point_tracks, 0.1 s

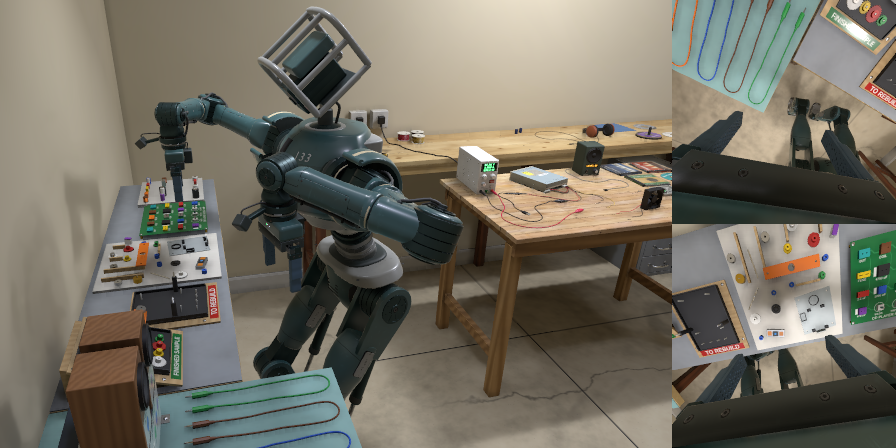R -434 -95 1475, -1 91 41, -26 -39 88, 110. L -106 94 1057, 0 91 42, -49 -36 79, 110. Base. Camera 755, 0 -91 -41
0: (172.9, 146.3, 1.426)
1: (177.9, 196.8, 1.418)
2: (178.0, 180.9, 1.532)
10: (278.6, 215.2, 1.007)
11: (268.2, 257.1, 1.108)
12: (295.4, 285.7, 1.005)
base: (0.000, 0.000, 0.000)

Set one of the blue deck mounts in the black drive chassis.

0: (167.6, 161.4, 1.436)
1: (172.5, 211.7, 1.427)
2: (172.9, 194.8, 1.542)
10: (278.2, 215.1, 1.007)
11: (268.0, 257.0, 1.108)
12: (295.1, 285.6, 1.005)
